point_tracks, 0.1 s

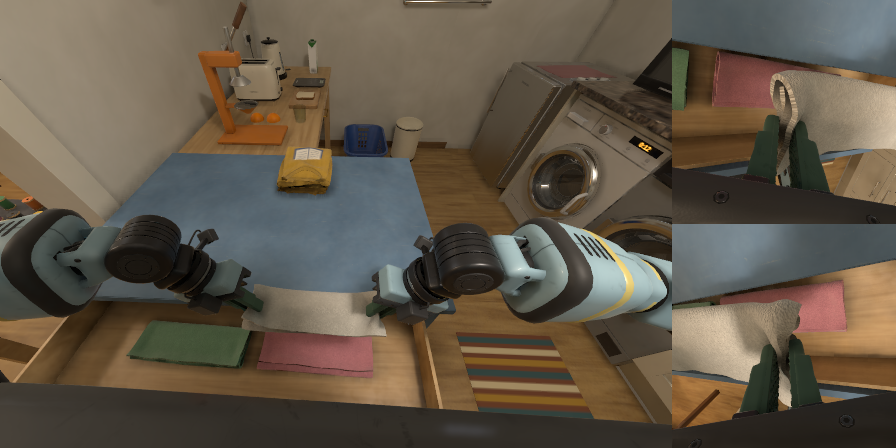R 77 166 440, -43 58 69, 90 33 29, 11. L -162 159 449, 45 61 66, 89 -27 -36, 11. Base. Head 3 48. Camera 1334, 0 -67 -74
0: (417.7, 285.0, 0.357)
1: (368.3, 308.1, 0.436)
2: (381.9, 311.6, 0.445)
10: (200.6, 276.6, 0.370)
11: (257.9, 303.3, 0.443)
12: (245.7, 305.6, 0.454)
base: (0.000, 0.000, 0.000)
head: (0.052, 0.838)

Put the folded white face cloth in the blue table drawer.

0: (413.0, 303.2, 0.359)
1: (365.8, 323.5, 0.437)
2: (377.0, 326.1, 0.445)
10: (197.6, 292.3, 0.373)
11: (253.8, 316.8, 0.447)
12: (243.8, 318.3, 0.456)
